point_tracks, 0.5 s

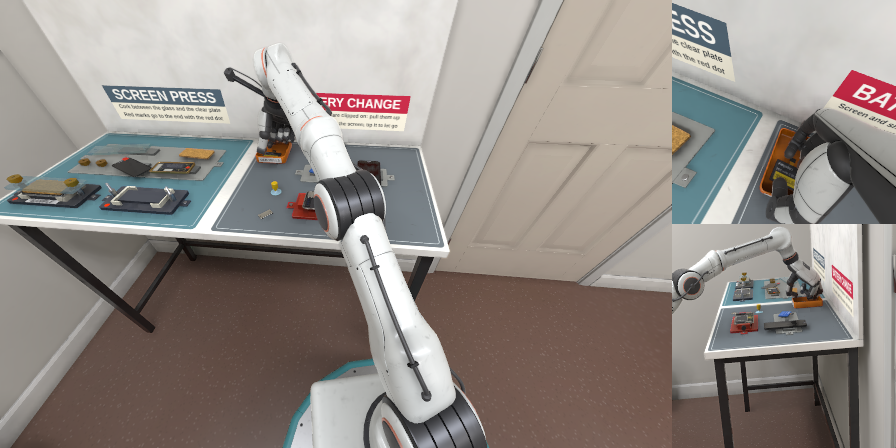R -230 -241 848, -33 78 53, 12 -52 85, 21, tips 24 37 155, 24 97 156, 9 62 95, -14 59 85, -31 57 77. Camera 454, 0 -71 -71
0: (272.9, 113.6, 0.785)
1: (263.5, 151.9, 0.831)
2: (267.8, 148.4, 0.865)
3: (0.024, 0.037, 0.155)
4: (0.024, 0.097, 0.156)
5: (0.009, 0.062, 0.095)
6: (-0.014, 0.059, 0.085)
7: (-0.031, 0.057, 0.077)

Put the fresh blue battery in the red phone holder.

0: (281.9, 104.8, 0.727)
1: (271.6, 145.5, 0.785)
2: (276.9, 140.3, 0.820)
3: (0.024, 0.034, 0.155)
4: (0.024, 0.098, 0.156)
5: (0.009, 0.062, 0.105)
6: (-0.014, 0.058, 0.091)
7: (-0.031, 0.057, 0.081)
